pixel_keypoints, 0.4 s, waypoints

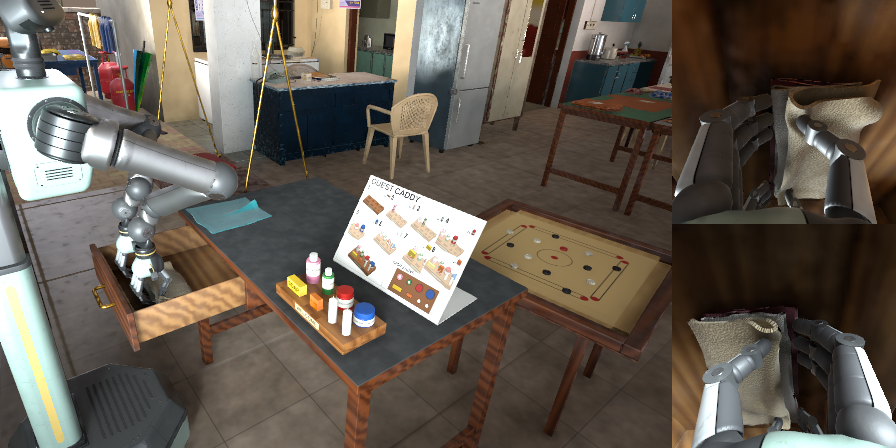R -579 225 1426, -3 90 44, -79 25 -56, 25, tips 0 -24 145, 23 19 146, 0 19 147, -23 22 146. L -684 158 1544, -4 89 45, 79 -25 56, 26, tips 0 24 145, 23 -22 147, 0 -20 146, -23 -20 147. Base. Camera 1565, 4 -89 -45

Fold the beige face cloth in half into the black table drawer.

R311555499325599500308609496t500498500i500505500m500506499r500503500 L295522498309563500292570496t500502500i500497500m500494500r500495500 B500500500
